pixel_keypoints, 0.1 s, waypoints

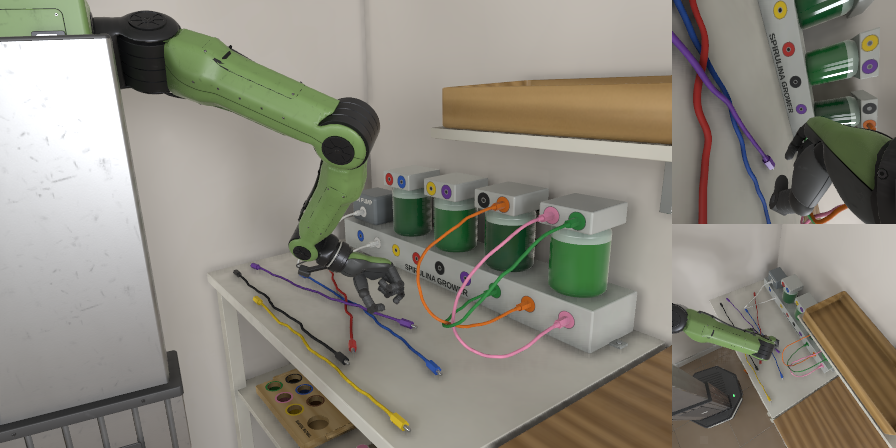R 115 173 1034, 48 83 -27, 79 -27 55, 15, tips 17 26 107, 17 68 108, 7 44 74, -10 40 66. Base. Camera 508, -6 -96 -28

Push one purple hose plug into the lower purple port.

R541543488567621484581609488t500500500i500501500m500500500r500500500 B500500500
